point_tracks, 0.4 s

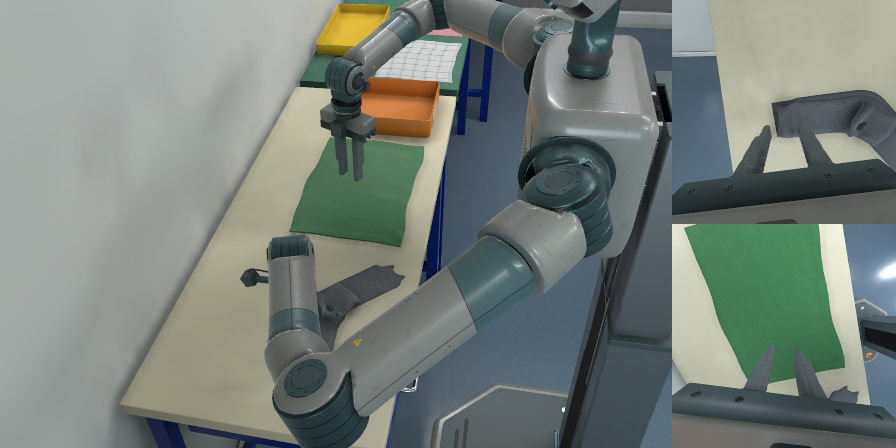R 36 -127 1676, 6 76 64, 78 37 -51, 35. L -58 252 1316, 7 76 64, 11 -65 76, 48. Base. Camera 1949, -6 -76 -64
0: (347.2, 129.1, 1.599)
1: (341.0, 167.4, 1.690)
2: (358.7, 174.7, 1.662)
10: (298.4, 312.1, 1.239)
11: (307.2, 340.9, 1.342)
12: (302.2, 369.1, 1.291)
base: (0.000, 0.000, 0.000)

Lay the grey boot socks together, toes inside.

0: (355.6, 146.5, 1.552)
1: (347.1, 187.1, 1.637)
2: (369.0, 190.7, 1.621)
10: (298.5, 311.7, 1.240)
11: (307.3, 340.5, 1.343)
12: (302.3, 368.8, 1.291)
